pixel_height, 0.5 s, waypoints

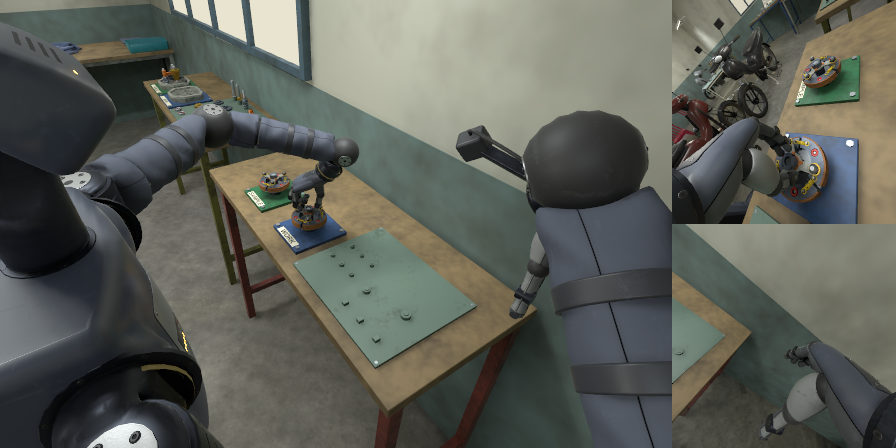R 249 317 304, 0 100 0, 83 0 56, 96, tips 15 -12 123, 21 106 124, 4 106 125, -13 107 122, -28 104 102. L -81 589 879, -3 100 1, 96 3 -29, 27, tips 15 -25 125, 24 -67 126, 7 -68 126, -10 -40 66, -21 -39 59. Base. Camera 672, 0 60 80, 100 0 0

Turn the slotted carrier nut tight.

R548285356t500500500 L307206082500500500479t500494499i499506500m500507499r500500500l500500500 B500500500
